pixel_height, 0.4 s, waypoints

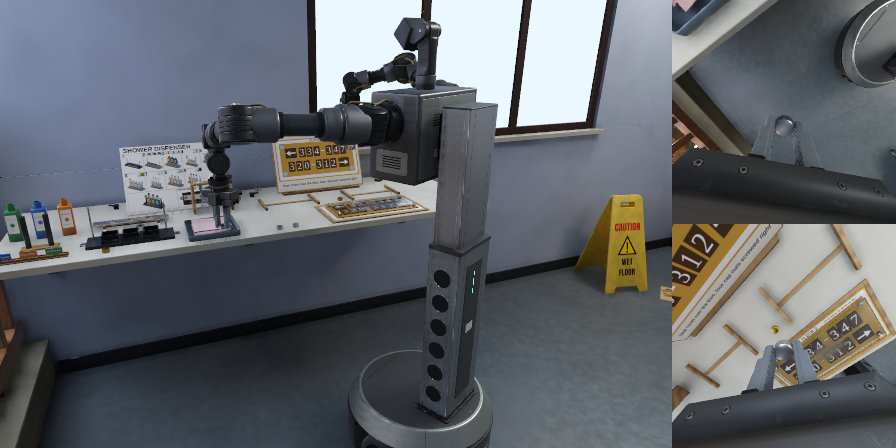R 63 402 2156, 0 100 0, 99 0 -13, 25. L -372 523 1451, -1 100 0, 93 1 -37, 24. Base. Camera 646, 0 34 94, 100 1 0

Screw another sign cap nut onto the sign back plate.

R364155202500404500491 L254214123500483500491 B500500499
